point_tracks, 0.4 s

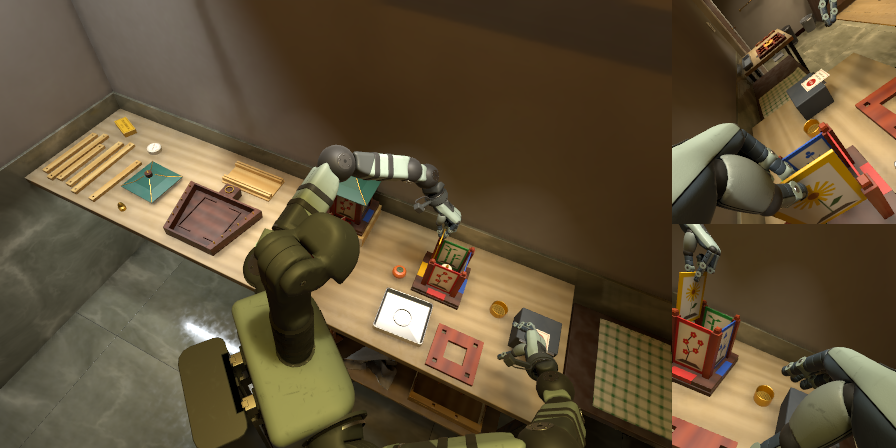R 442 296 1019, -32 20 93, 59 -72 36, 81, tips 12 -11 103, 18 85 105, 4 90 105, -10 90 102. L 325 33 1211, -9 76 64, -95 -26 17, 0, tips 12 -31 105, 14 -44 106, 6 -36 59, -8 -34 53. Base. Camera 1204, 3 -61 -79
0: (546.9, 343.0, 0.908)
1: (499.9, 355.9, 1.001)
2: (517.2, 323.2, 1.038)
3: (0.012, -0.011, 0.103)
4: (0.018, 0.085, 0.105)
5: (0.004, 0.090, 0.105)
6: (-0.010, 0.090, 0.102)
10: (453.9, 202.3, 1.134)
11: (439.5, 232.9, 1.213)
12: (446.1, 234.7, 1.209)
13: (0.012, -0.031, 0.105)
14: (0.014, -0.044, 0.106)
15: (0.006, -0.036, 0.059)
16: (-0.008, -0.034, 0.053)
base: (0.000, 0.000, 0.000)

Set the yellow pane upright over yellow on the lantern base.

0: (546.8, 343.0, 0.908)
1: (499.9, 355.9, 1.001)
2: (517.2, 323.2, 1.038)
3: (0.012, -0.011, 0.104)
4: (0.017, 0.089, 0.104)
10: (447.9, 216.1, 1.183)
11: (434.3, 244.6, 1.262)
12: (440.7, 246.4, 1.259)
13: (0.013, -0.035, 0.105)
14: (0.014, -0.041, 0.105)
15: (0.006, -0.036, 0.060)
16: (-0.009, -0.034, 0.054)
